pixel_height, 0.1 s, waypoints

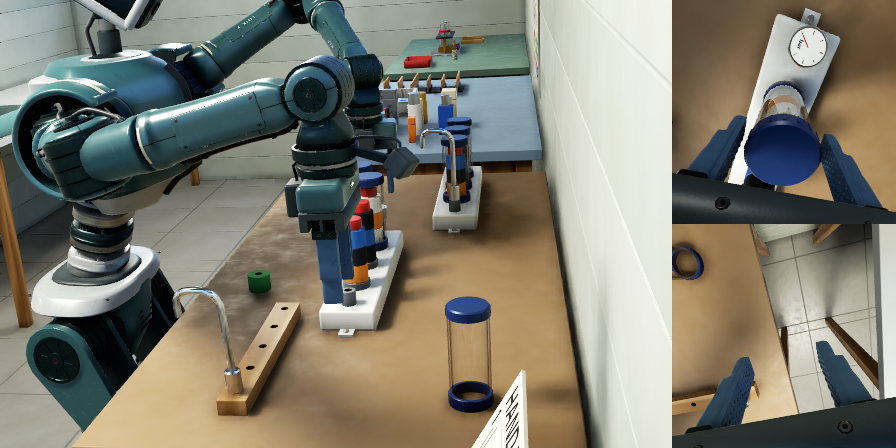R -24 351 911, 2 100 0, -18 0 -98, 58. L 27 435 1587, 0 100 0, 100 0 -7, 68. Base. Camera 588, -2 30 95, 100 8 0

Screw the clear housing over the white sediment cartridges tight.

R338279237501501500500 L368185154500499500500 B500500500
